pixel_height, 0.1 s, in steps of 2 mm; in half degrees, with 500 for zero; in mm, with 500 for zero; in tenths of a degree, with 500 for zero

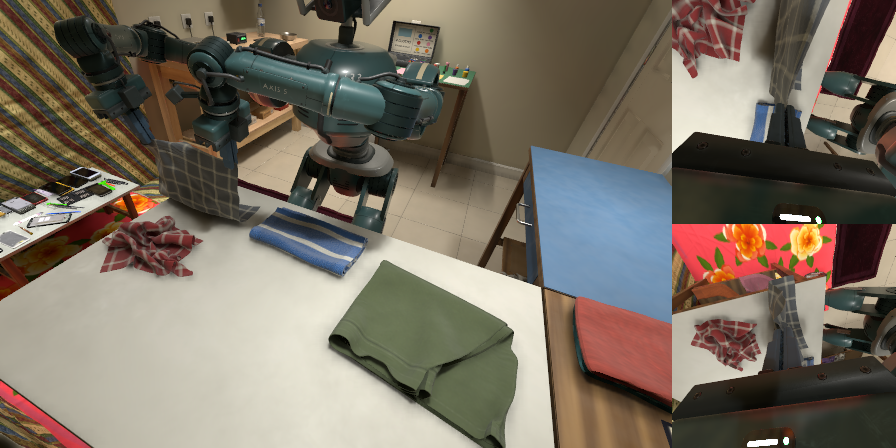R -418 332 701, 23 97 12, 35 -19 92, 2. L -200 330 608, -6 97 24, 41 -20 89, 2. Base. Camera 1275, 4 62 78, 100 -7 0

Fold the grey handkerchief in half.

R142144464499500500502 L226170464498499501501
